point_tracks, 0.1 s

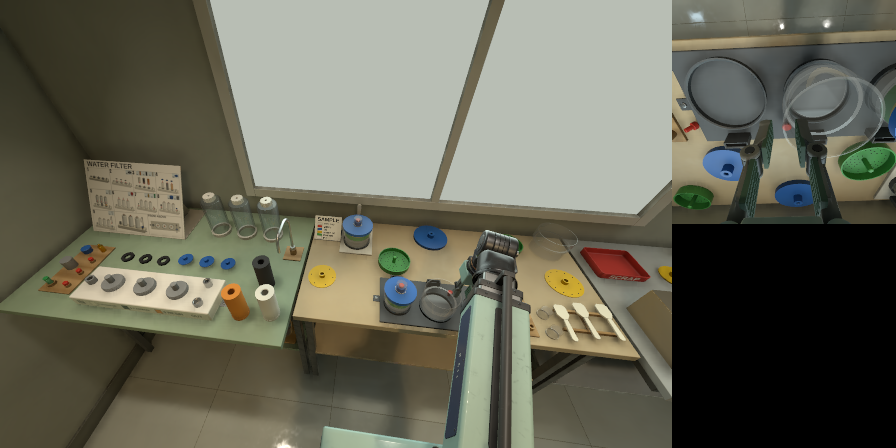R 382 206 800, 1 66 75, -99 -9 9, 24. Base. Camera 801, 0 -74 -67
0: (477.3, 270.6, 0.709)
1: (469.1, 292.1, 0.798)
2: (454.0, 290.5, 0.802)
base: (0.000, 0.000, 0.000)

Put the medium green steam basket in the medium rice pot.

0: (489.3, 253.2, 0.700)
1: (481.6, 277.4, 0.787)
2: (462.7, 275.5, 0.792)
